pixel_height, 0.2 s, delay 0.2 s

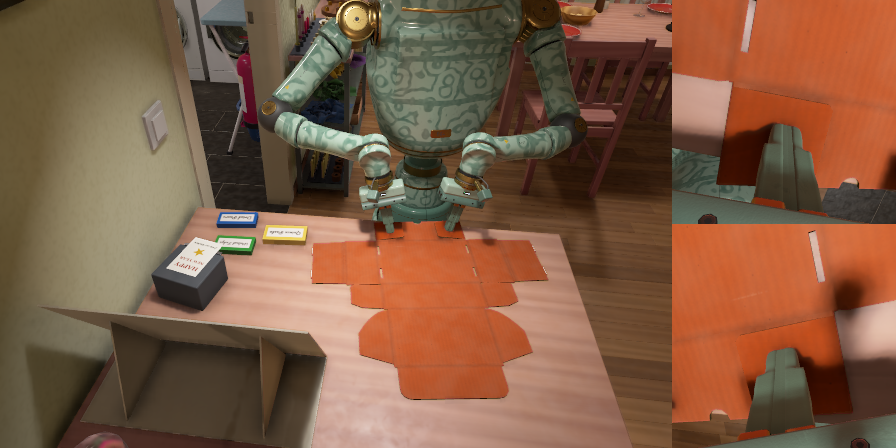R 133 804 986, 23 95 -20, -97 23 -1, 0. L 290 804 992, -24 95 -18, -97 -24 0, 0. Base. Camera 826, -1 63 78, 100 1 0

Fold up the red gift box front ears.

R392208078500500509500 L452206080499500491500 B500500500
